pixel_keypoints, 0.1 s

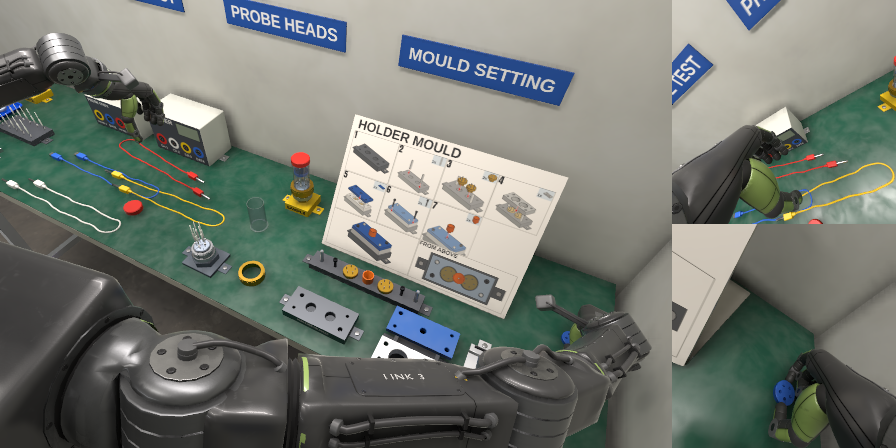R 459 233 805, -1 68 74, 62 -57 54, 17, tips 17 25 106, 17 69 107, 6 45 64, -10 42 58, -22 41 52. L -408 -208 890, -1 68 73, -31 69 -65, 53, tips 15 -13 124, 21 -81 126, 4 -81 125, -12 -82 122, -28 -84 109. Camera 738, 2 -68 -73

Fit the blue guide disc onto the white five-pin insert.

R764621486731675492735664482t500502499i500496499m500500500r500500500l501499501 L293278500301371498323342502t500500500i500500500m500500500r500499500l500500500
